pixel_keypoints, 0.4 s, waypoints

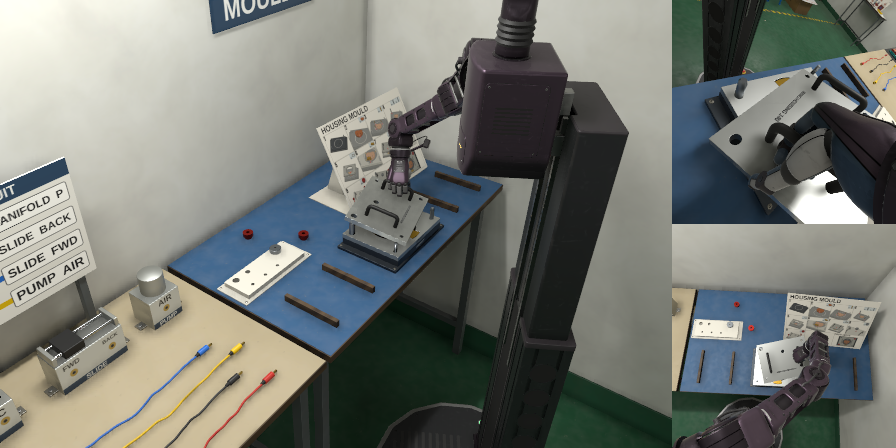R 209 -89 1864, 12 73 68, -20 69 -70, 13, tips 23 2 105, 17 26 88, 5 30 77, -7 25 72, -16 27 76. Base. Camera 1070, 0 -82 -57

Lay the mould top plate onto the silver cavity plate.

R566409499567448502566462498t499501500i500509505m500498505r500499506l500504507 B500500500
